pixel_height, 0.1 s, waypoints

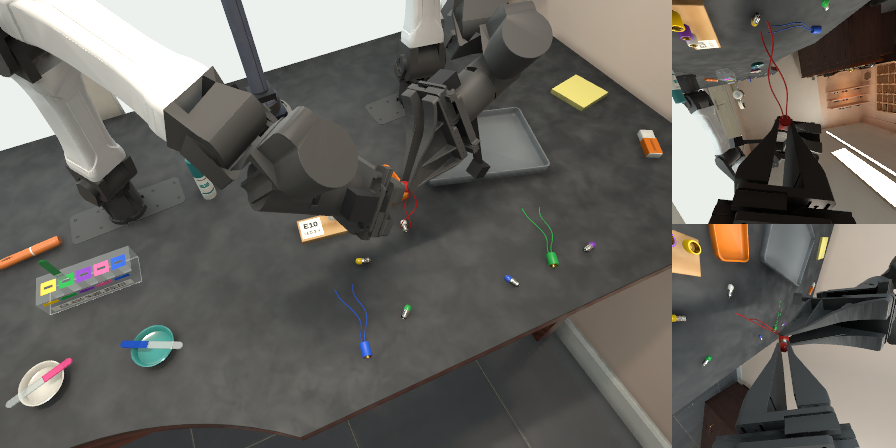R 42 410 347, 81 52 27, 33 -78 53, 9. L 74 424 359, -75 24 -62, 51 -39 -77, 13. Camera 574, -5 82 57, 100 6 0

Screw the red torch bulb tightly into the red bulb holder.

R387183164521513506499 L410182150500500500496
